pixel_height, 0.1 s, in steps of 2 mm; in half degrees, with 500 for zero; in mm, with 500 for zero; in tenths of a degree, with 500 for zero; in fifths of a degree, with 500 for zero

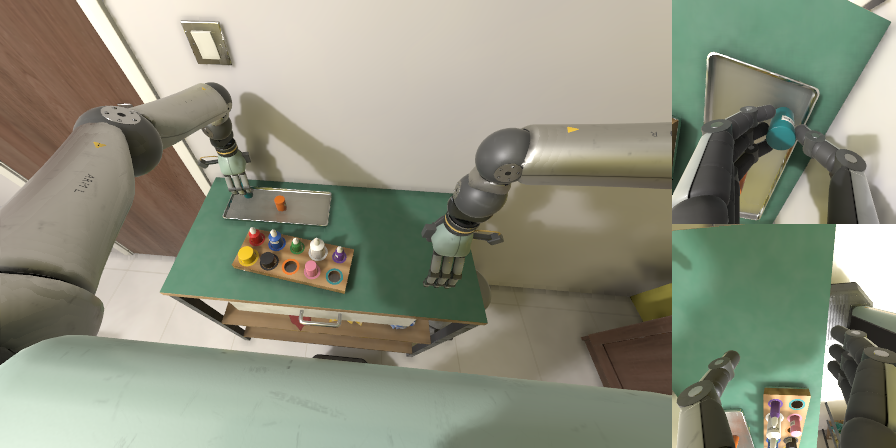R 236 551 268, 0 100 -2, -9 -1 -100, 105, tips 0 -62 145, 23 60 147, 0 60 147, -23 60 147. L -312 636 583, 0 100 0, -16 0 99, 28, tips 0 21 144, 23 -18 146, 0 -25 147, -23 -18 146. Base. Head 5 56. Camera 1492, 0 83 56, 100 0 0

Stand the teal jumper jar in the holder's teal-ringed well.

R433258471500500500501t500500500i500500500m500500500r500500500 L242183432500500500485t500495498i500500500m500510498r500501500 B500500500
